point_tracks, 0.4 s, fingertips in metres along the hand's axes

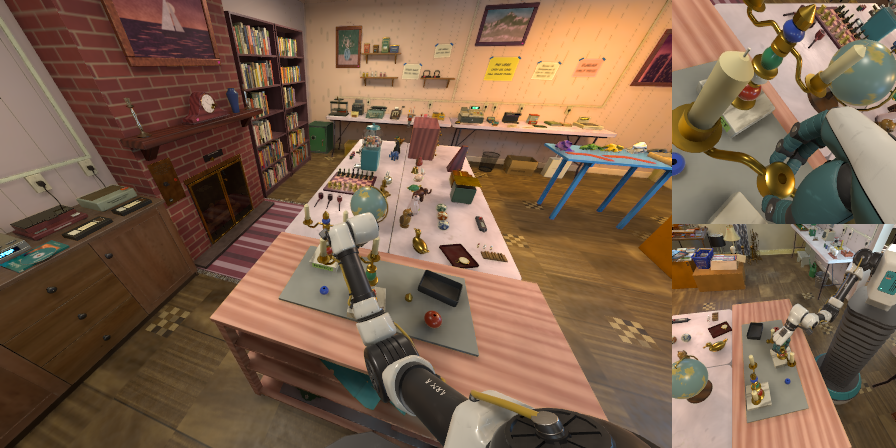R 47 112 786, 1 82 57, -10 -57 82, 25, tips 15 26 124, 24 66 125, 6 65 125, -10 43 56, -22 42 50. Base. Camera 1555, 0 -81 -58
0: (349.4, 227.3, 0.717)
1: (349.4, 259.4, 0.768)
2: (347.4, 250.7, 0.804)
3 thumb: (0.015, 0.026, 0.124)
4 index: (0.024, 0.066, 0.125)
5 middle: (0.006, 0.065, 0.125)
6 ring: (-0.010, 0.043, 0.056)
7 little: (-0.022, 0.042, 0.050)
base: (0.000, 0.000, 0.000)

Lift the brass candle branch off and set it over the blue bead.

0: (329.3, 243.6, 0.774)
1: (331.1, 270.7, 0.832)
2: (328.5, 265.2, 0.855)
3 thumb: (0.016, 0.048, 0.117)
4 index: (0.023, 0.055, 0.122)
5 middle: (0.006, 0.056, 0.122)
6 ring: (-0.010, 0.044, 0.055)
7 little: (-0.021, 0.041, 0.051)
